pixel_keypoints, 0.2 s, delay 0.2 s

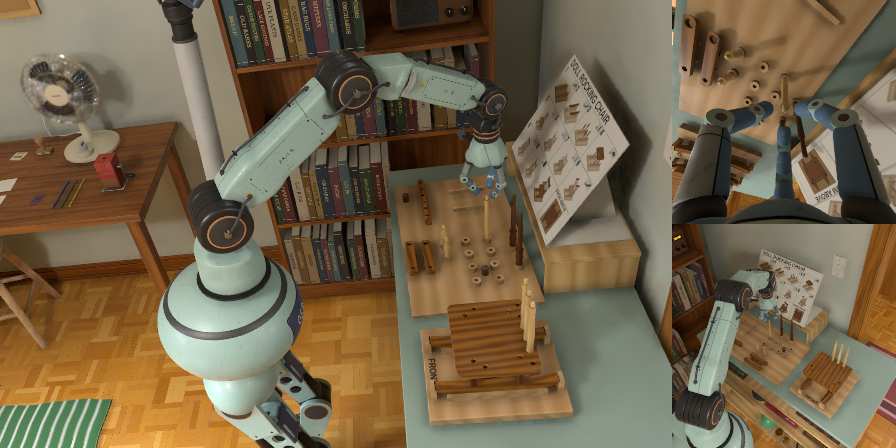R 367 -86 1587, 14 76 63, 99 -12 -8, 29, tips 0 -23 146, 20 11 146, -20 11 146. Base. Camera 1165, -15 -76 -63

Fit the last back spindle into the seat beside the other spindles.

R648393506637456506659451506t500499500i500501499m499501500
